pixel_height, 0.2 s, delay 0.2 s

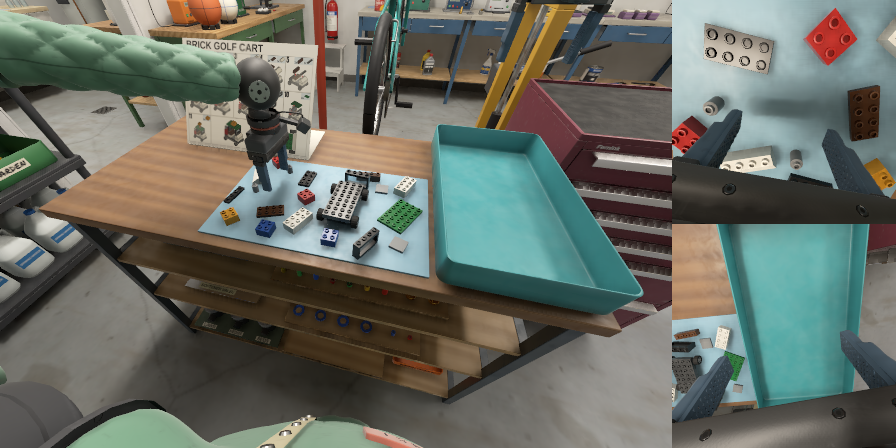R 377 118 555, 0 100 0, 99 0 -11, 110. L -152 368 524, 0 100 0, -30 0 -96, 83. Camera 416, 0 72 69, 100 0 0

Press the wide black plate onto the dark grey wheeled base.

R535055296 L305168041500500500500
